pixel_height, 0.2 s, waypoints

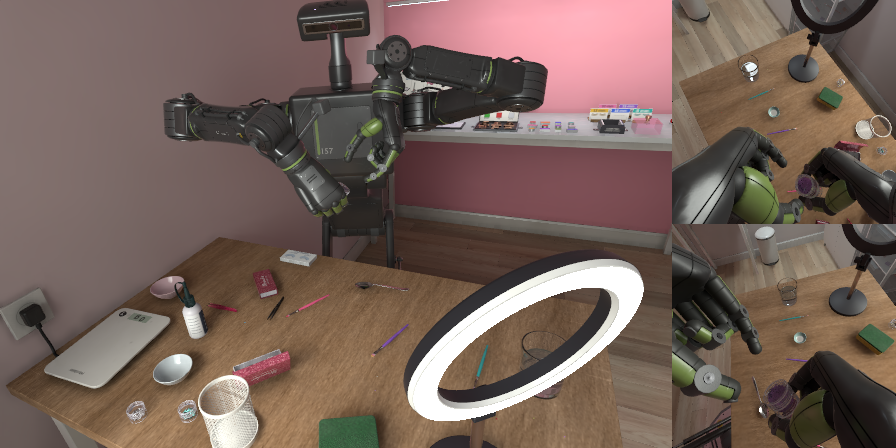R -19 337 769, 23 72 65, 54 46 -70, 3, tips 15 28 124, 18 47 123, 7 46 60, -10 43 56, -22 42 51. L 27 259 768, -71 70 -5, -62 -59 51, 26, tips 15 -18 124, 15 -76 125, 6 -43 74, -10 -40 66, -22 -39 60. Base. Camera 621, -4 45 89, 100 8 0

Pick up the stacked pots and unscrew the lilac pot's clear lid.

R339203284500500500497t502525492i503480489m500499502r500500500l500500500 L359166362500500500521t500517502i504484502m498488532r500500500l501500499 B500500500
